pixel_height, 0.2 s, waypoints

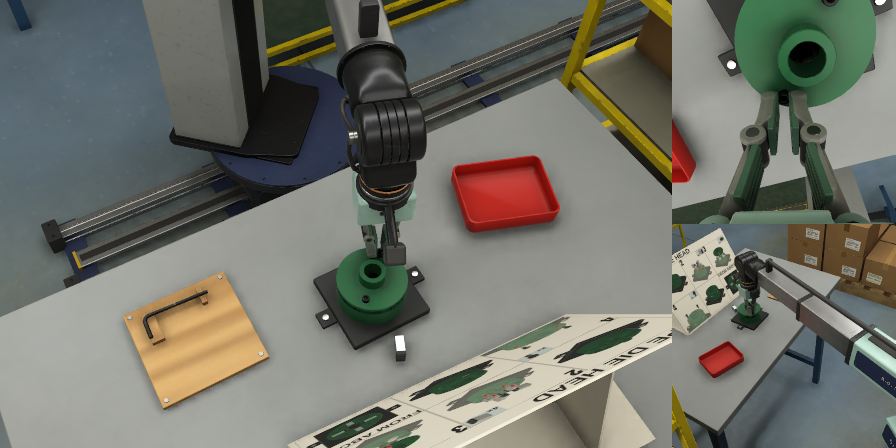R 65 868 558, 0 100 0, -99 0 -14, 8. Base. Camera 944, 1 83 56, 100 -1 0

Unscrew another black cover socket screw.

R374245076500392500492 B500500500
